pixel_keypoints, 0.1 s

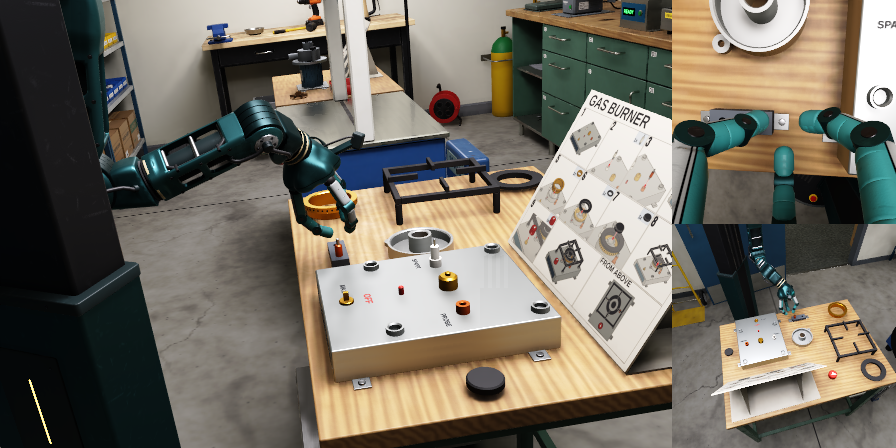R 6 -2 1144, 43 79 44, -32 58 -75, 31, tips 0 -24 153, 20 12 152, -21 12 153. Base. Camera 523, -11 -92 -37

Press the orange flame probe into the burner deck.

R481403520506483518494507514t500500500i500500500m500500500 B500500500
